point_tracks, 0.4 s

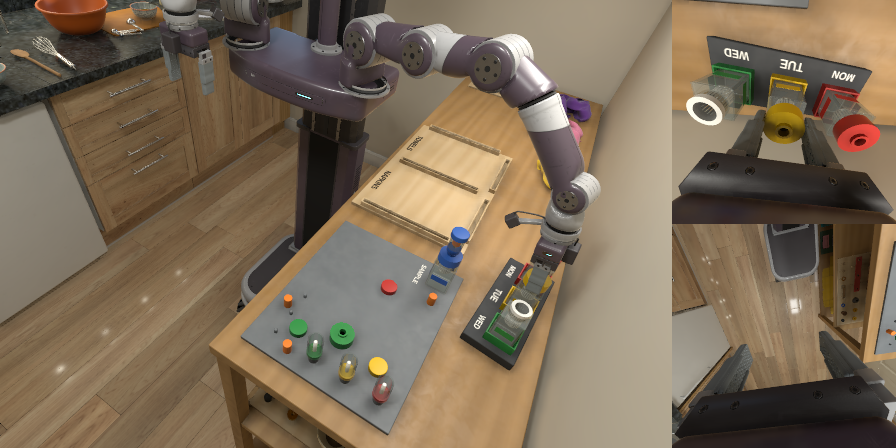R -336 -332 931, -10 71 70, 85 43 -31, 94. L 439 119 869, 1 78 62, 62 -50 61, 51. Base. Camera 1641, 10 -71 -69
0: (181.8, 25.8, 0.848)
1: (172.6, 72.6, 0.949)
2: (208.7, 88.1, 0.914)
10: (555.6, 235.5, 0.795)
11: (542.4, 268.6, 0.891)
12: (532.3, 287.5, 0.847)
base: (0.000, 0.000, 0.000)

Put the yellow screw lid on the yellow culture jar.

0: (181.9, 25.9, 0.847)
1: (172.7, 72.7, 0.949)
2: (208.9, 88.2, 0.913)
10: (559.0, 234.5, 0.802)
11: (550.0, 277.3, 0.878)
12: (523.2, 279.6, 0.864)
